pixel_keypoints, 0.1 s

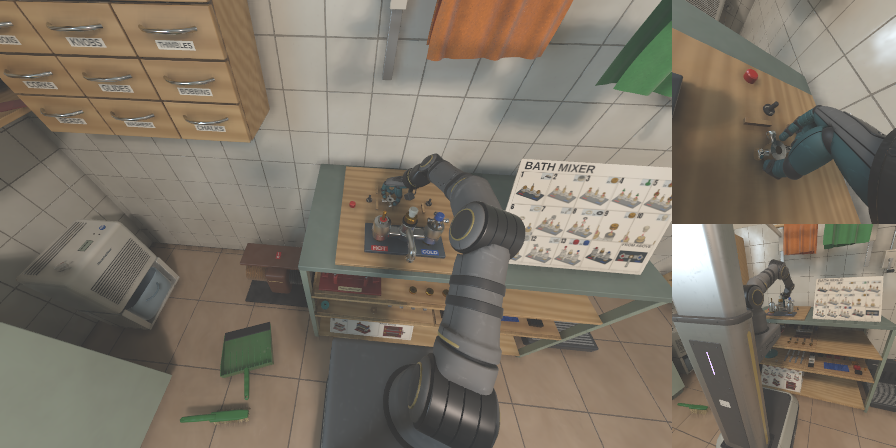R 189 -87 863, 0 63 77, -67 -57 47, 21, tips 13 16 104, 13 63 105, 5 37 62. Base. Camera 1405, 0 -63 -77

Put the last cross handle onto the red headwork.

R559423505556466507549459502t500504500i500495500m500501500 B500500500
